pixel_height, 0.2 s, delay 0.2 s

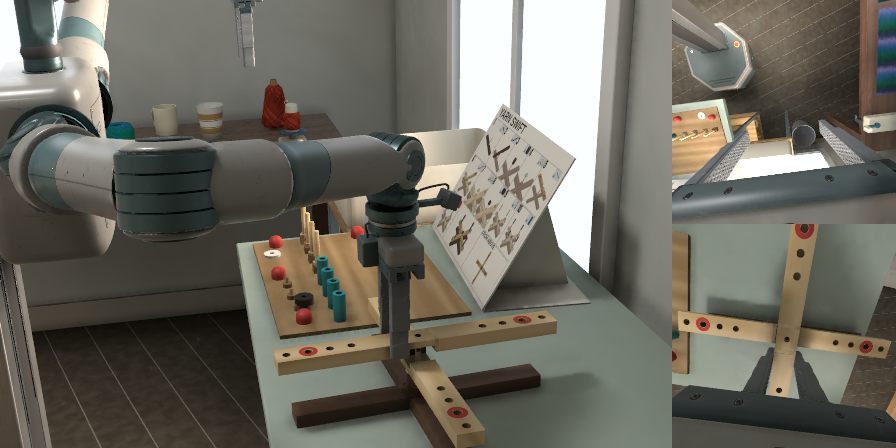R 57 573 1080, 0 100 0, 23 0 -97, 36. L -220 328 2029, 0 100 0, -19 0 98, 128. Base. Camera 673, -1 34 94, 100 4 0

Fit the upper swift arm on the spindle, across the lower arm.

R394348089500500500488 L245056345500500500500 B500500500
